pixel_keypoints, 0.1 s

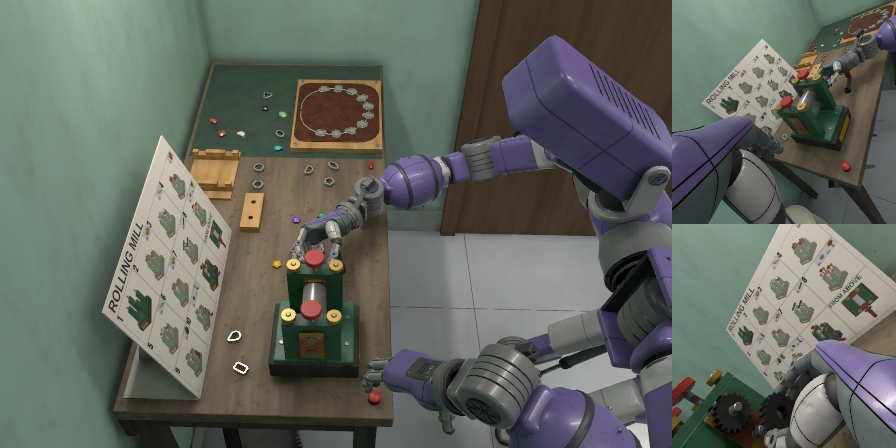R -40 76 1273, -4 76 -64, -100 -2 4, 34, tips 15 22 124, 25 71 125, 6 71 125, -10 42 56. L 109 247 884, 1 67 74, 75 49 -45, 96, tips 15 12 123, 21 -106 124, 4 -106 125, -13 -107 122. Base. Camera 1095, -1 -67 -74

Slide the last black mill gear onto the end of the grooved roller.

R484489501490556500470555500t503529491i498485496m499485495r500499501 L584695500 B500500500
